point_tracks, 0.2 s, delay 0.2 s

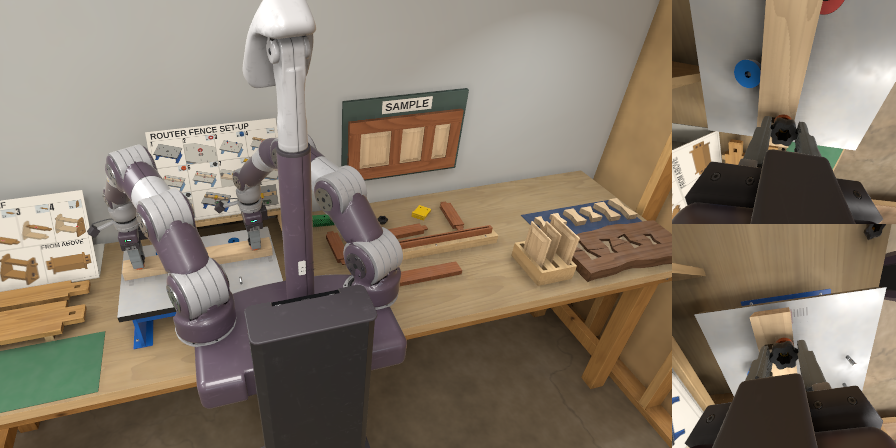R -251 50 1521, 0 80 60, 32 57 -76, 38. L -577 103 1446, -1 80 60, 25 58 -77, 36. Base. Camera 1173, 1 -80 -60
0: (249.5, 207.2, 1.449)
1: (251.5, 233.8, 1.543)
2: (255.2, 245.0, 1.498)
10: (127.2, 225.6, 1.374)
11: (136.7, 264.5, 1.425)
12: (137.8, 252.4, 1.468)
base: (0.000, 0.000, 0.000)

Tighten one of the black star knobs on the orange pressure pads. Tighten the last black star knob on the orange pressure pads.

0: (249.6, 207.0, 1.447)
1: (250.7, 231.7, 1.548)
2: (255.3, 246.7, 1.490)
10: (126.4, 225.4, 1.372)
11: (135.5, 266.7, 1.415)
12: (137.2, 249.9, 1.474)
